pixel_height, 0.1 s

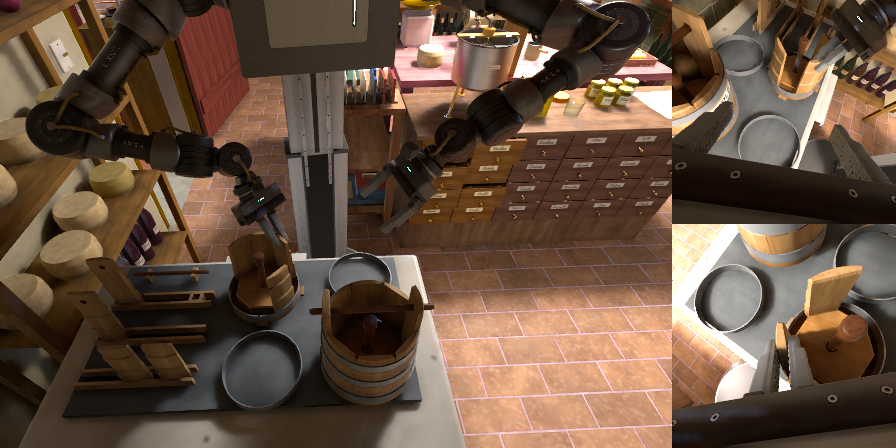R -140 619 582, 44 81 -38, -67 1 -74, 12. L 78 519 576, -73 64 -23, -30 0 96, 110. Base. Camera 774, -1 70 71, 100 1 0

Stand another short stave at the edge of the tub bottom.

R279241147500500500489 L375208255 B500500500
